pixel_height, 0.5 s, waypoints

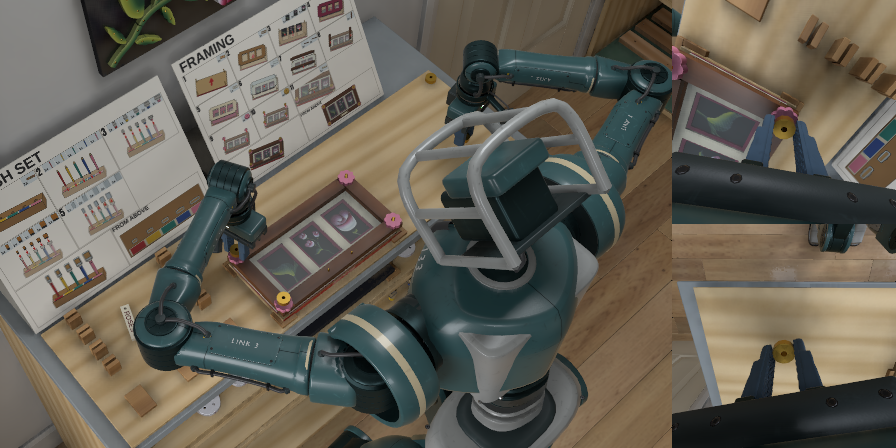R 301 1489 1204, 0 100 0, -57 0 -82, 23. L -134 1514 946, 0 100 -1, -85 0 53, 23. Base. Camera 1588, 3 83 55, 100 -3 0

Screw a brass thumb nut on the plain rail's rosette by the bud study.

R372157096501434501488 L236248074500500500488 B500500500
